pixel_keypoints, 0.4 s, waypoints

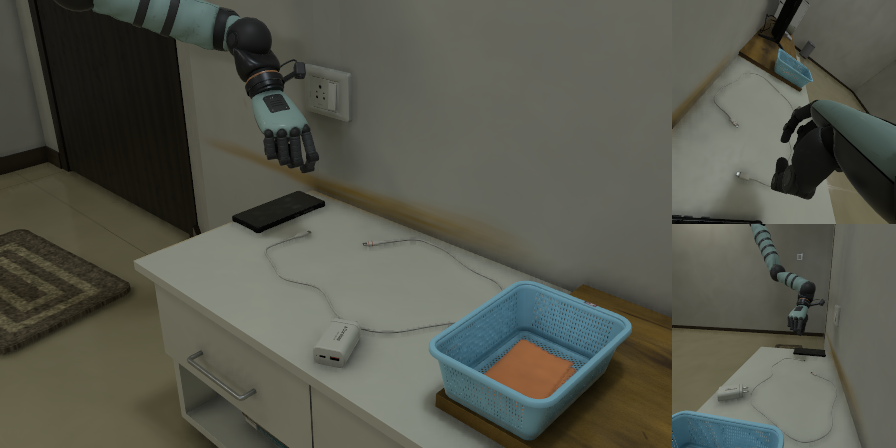R -67 -87 1196, 6 92 39, 46 32 -83, 11, tips 16 28 108, 23 65 110, 5 44 75, -11 40 67, -27 38 60. Base. Camera 568, -2 -90 -44

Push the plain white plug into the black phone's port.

R455380527458476524464484528t500500500i500500500m500500500r500500501l500500500
